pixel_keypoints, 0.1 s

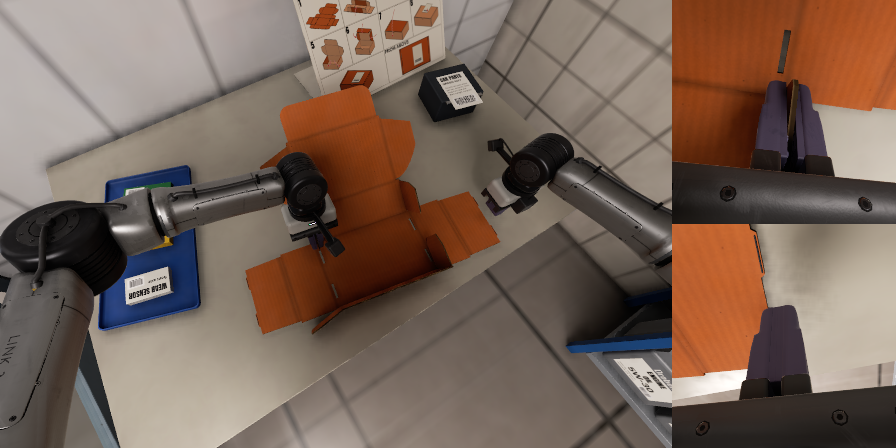R 360 -41 713, 0 41 91, 91 -38 17, 0. L -44 31 673, 9 60 79, -93 32 -14, 3. Base. Head -6 66. Camera 676, 0 -41 -91

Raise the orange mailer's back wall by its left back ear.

R686428500 L478498470477532499484528498 B500500500
